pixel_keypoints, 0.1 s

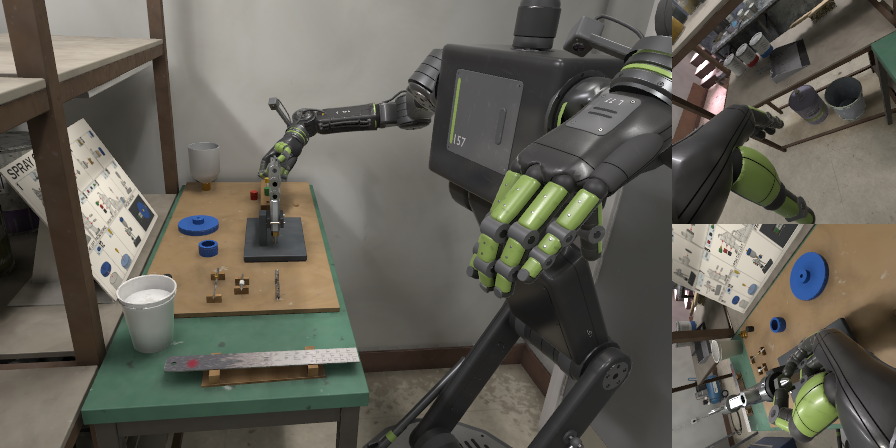R -149 -137 1195, 11 42 -90, -73 66 21, 7, tips 17 31 107, 18 61 108, 6 45 63, -10 43 56, -22 42 51. L 170 28 410, -4 92 40, 92 -12 37, 96, tips 15 12 123, 21 -106 124, 4 -106 125, -13 -107 122, -28 -104 102. Base. Camera 534, 4 -92 -40

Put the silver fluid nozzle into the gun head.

R438392501441410502435418501t499503499i501493497m500500500r500500500l501499501 L736332500752534500645564501 B500500500
